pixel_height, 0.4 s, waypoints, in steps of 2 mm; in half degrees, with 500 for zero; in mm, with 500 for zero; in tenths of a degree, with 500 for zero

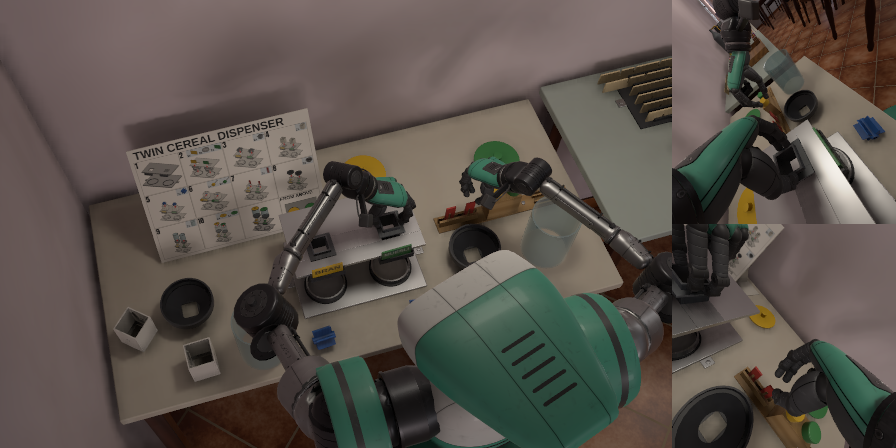R 285 1550 977, -6 100 1, -62 -5 79, 15, tips 15 32 124, 24 61 125, 7 62 125, -10 40 66, -21 39 59. L 87 1525 898, -1 100 -2, -96 -2 -27, 39, tips 14 -20 124, 23 -71 125, 6 -77 126, -10 -43 56, -22 -42 51. Base. Camera 2464, -2 86 50, 100 2 0

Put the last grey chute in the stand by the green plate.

R473194457t500500500i500499500m500500500r500500500l500500500 L388222464501500500485t502478495i499509498m500515496r500500500l500500500 B501500500
